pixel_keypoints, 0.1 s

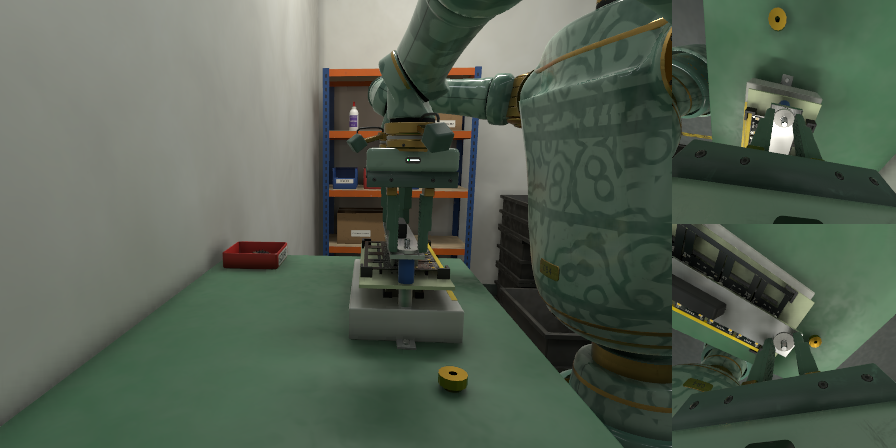R 110 -13 773, 0 98 17, -66 -13 74, 27. L 94 24 552, -1 99 17, -100 -2 7, 27. Base. Camera 249, 0 -99 -17

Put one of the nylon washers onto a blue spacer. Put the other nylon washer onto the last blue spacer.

R560389501571491495546486507 L574388501547525502593526501 B500500500
